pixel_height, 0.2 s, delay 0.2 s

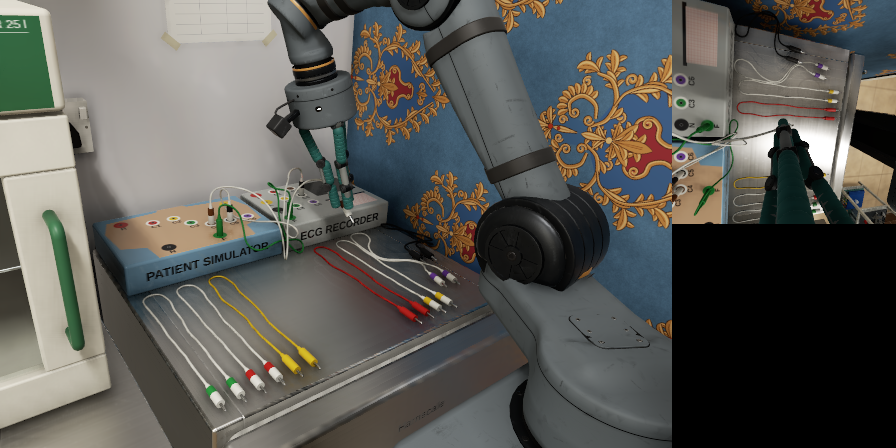R 29 312 794, 26 96 7, 97 -25 -7, 13. Camera 451, 2 41 91, 100 -5 0

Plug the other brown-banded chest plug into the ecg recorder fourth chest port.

R325166169528516512494
